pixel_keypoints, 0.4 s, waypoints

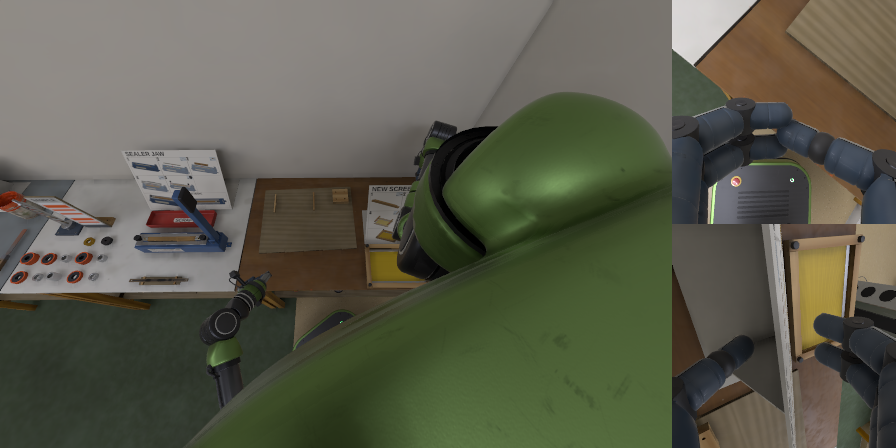R 347 -143 918, 1 85 53, 2 53 -85, 42, tips 0 -30 145, 12 29 146, -12 29 147. L -274 193 773, -22 -8 97, 82 -56 14, 0, tips 0 4 130, 12 -4 131, -12 -4 131. Base. Head -37 62. Camera 1794, 0 -47 -88

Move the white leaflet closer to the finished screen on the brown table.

R593383453584425463590435449t500500500i500500500m500500500 L415601500424578501417585499t500500500i500501500m500501500 B500500500
